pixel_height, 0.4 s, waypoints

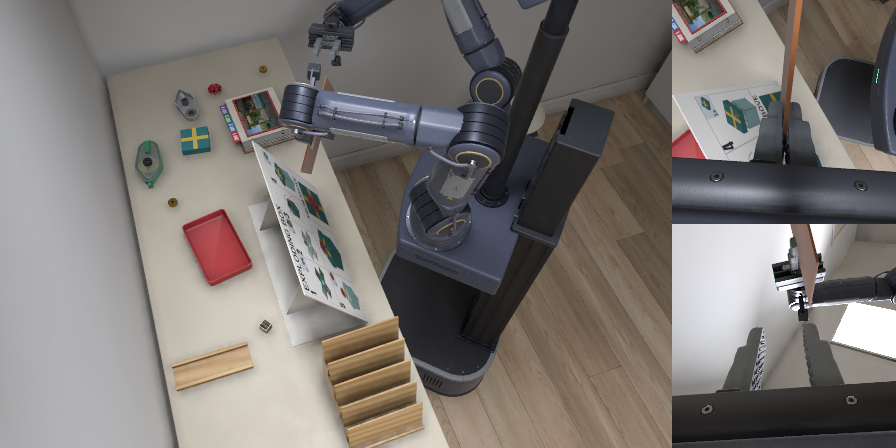R -24 1042 1126, -17 -31 -93, 98 -2 -17, 30. L -42 1006 859, 8 86 51, 96 7 -26, 2. Base. Camera 1394, 0 85 52, 100 0 0

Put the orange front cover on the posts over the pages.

R323052352500500500500 L307111367536491481498 B500500500
